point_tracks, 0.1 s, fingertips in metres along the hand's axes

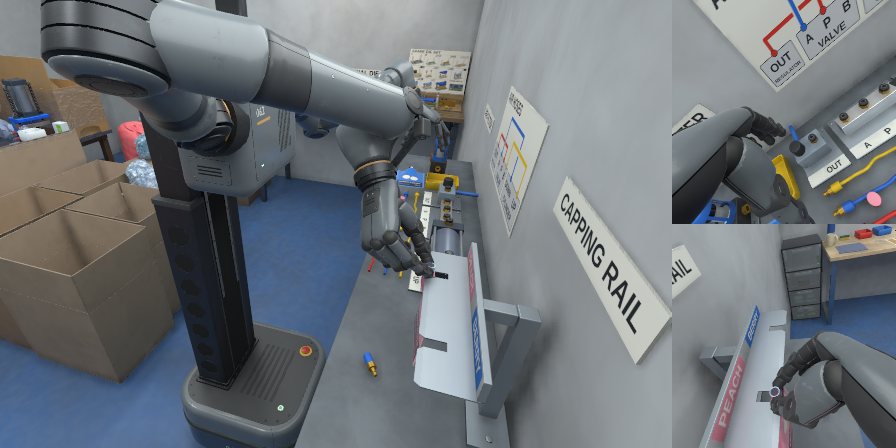R 128 60 504, 64 74 22, -48 60 -64, 0, tips 16 34 123, 24 57 125, 6 45 64, -14 42 56. L 274 -249 1078, -3 86 51, -96 -17 22, 96, tips 17 13 122, 29 -106 123, 6 -107 125, -18 -107 121. Base. Camera 1358, 3 -86 -51
0: (371.8, 202.6, 0.478)
1: (424.5, 259.5, 0.511)
2: (420.1, 268.9, 0.498)
3 thumb: (0.016, 0.034, 0.123)
4 index: (0.024, 0.057, 0.125)
5 middle: (0.006, 0.045, 0.064)
6 ring: (-0.014, 0.042, 0.056)
10: (429.1, 103.8, 1.017)
11: (404.0, 141.4, 1.091)
12: (441.6, 145.7, 1.066)
13 thumb: (0.017, 0.013, 0.122)
14 index: (0.029, -0.106, 0.123)
15 middle: (0.006, -0.107, 0.125)
16 ring: (-0.018, -0.107, 0.121)
base: (0.000, 0.000, 0.000)

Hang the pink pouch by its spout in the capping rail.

0: (377.2, 204.1, 0.477)
1: (429.5, 261.1, 0.510)
2: (425.2, 270.5, 0.497)
3 thumb: (0.018, 0.044, 0.120)
4 index: (0.023, 0.048, 0.122)
6 ring: (-0.013, 0.042, 0.056)
10: (429.5, 104.1, 1.017)
11: (404.3, 141.6, 1.091)
12: (442.0, 145.9, 1.066)
base: (0.000, 0.000, 0.001)
